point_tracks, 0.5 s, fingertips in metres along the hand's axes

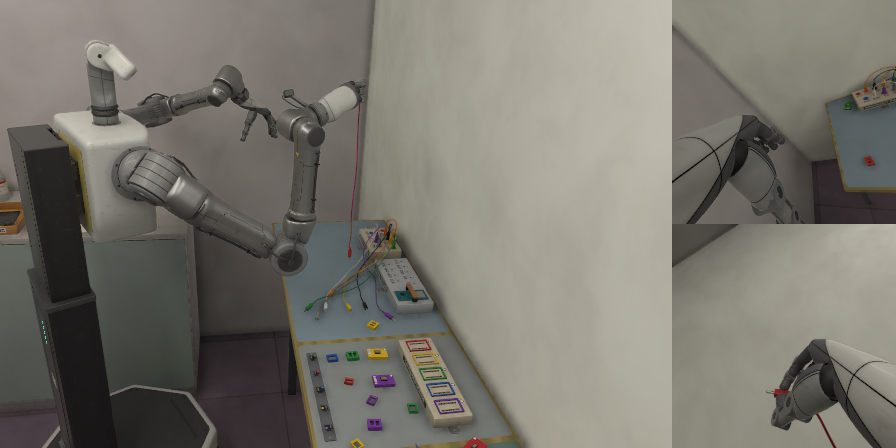R 57 -366 1518, 42 -30 86, 77 -38 -51, 0, tips 18 40 122, 20 61 124, 7 49 67, -11 47 59. L -274 -314 1969, -5 91 42, -79 22 -57, 104, tips 9 10 133, 25 -112 135, 7 -113 135, -11 -113 131. Base. Camera 901, 5 -90 -42
0: (337.3, 94.6, 1.415)
1: (352.7, 92.1, 1.523)
2: (358.5, 88.4, 1.513)
3 thumb: (0.018, 0.040, 0.122)
4 index: (0.020, 0.061, 0.124)
5 middle: (0.007, 0.049, 0.067)
6 ring: (-0.011, 0.047, 0.059)
10: (258.2, 101.8, 1.919)
11: (243.0, 137.5, 1.934)
12: (273.1, 133.1, 2.005)
13 thumb: (0.009, 0.010, 0.133)
14 index: (0.025, -0.112, 0.135)
15 middle: (0.007, -0.113, 0.135)
16 ring: (-0.011, -0.113, 0.131)
base: (0.000, 0.000, 0.000)

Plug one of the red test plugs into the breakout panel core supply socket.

0: (337.4, 94.8, 1.413)
1: (352.8, 92.1, 1.521)
2: (358.5, 88.5, 1.511)
3 thumb: (0.019, 0.051, 0.118)
4 index: (0.021, 0.051, 0.119)
5 middle: (0.007, 0.048, 0.068)
10: (258.2, 101.8, 1.917)
11: (243.0, 137.5, 1.932)
12: (273.1, 133.1, 2.003)
base: (0.014, 0.079, 0.105)
